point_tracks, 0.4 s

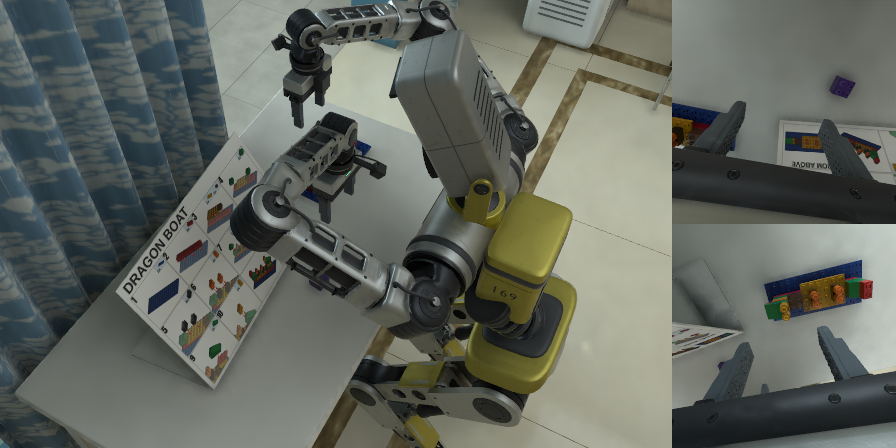R -57 -241 1492, 0 62 79, 53 -67 52, 70. L 3 -44 1455, 0 61 79, -54 67 -51, 80. Base. Camera 1274, 0 -61 -79
0: (306.4, 65.3, 1.397)
1: (296.5, 122.5, 1.468)
2: (319.9, 97.8, 1.515)
10: (336.4, 163.0, 1.360)
11: (323.5, 218.0, 1.429)
12: (349.1, 186.7, 1.481)
base: (0.000, 0.000, 0.000)

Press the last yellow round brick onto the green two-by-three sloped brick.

done
